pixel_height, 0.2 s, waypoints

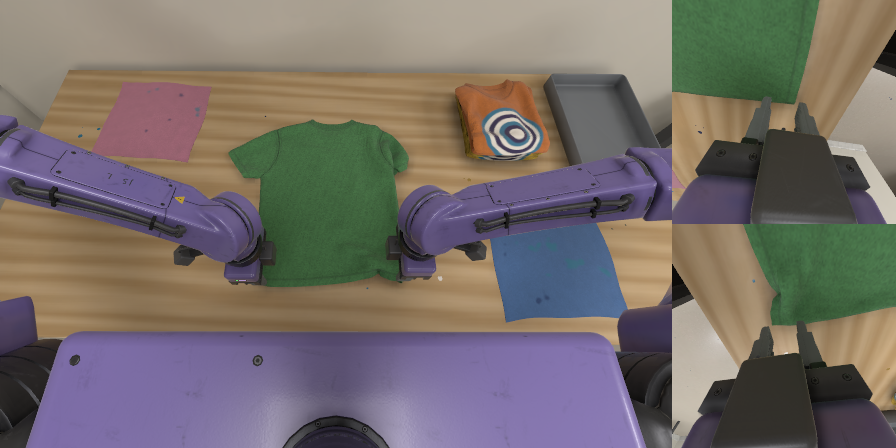R 130 596 178, 0 100 0, 1 0 100, 36. L -147 597 170, 0 100 0, -1 0 -100, 36. Base. Head 0 66. Camera 654, 0 91 41, 100 0 0

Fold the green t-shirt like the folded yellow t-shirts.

R402265050 L259270050 E500499
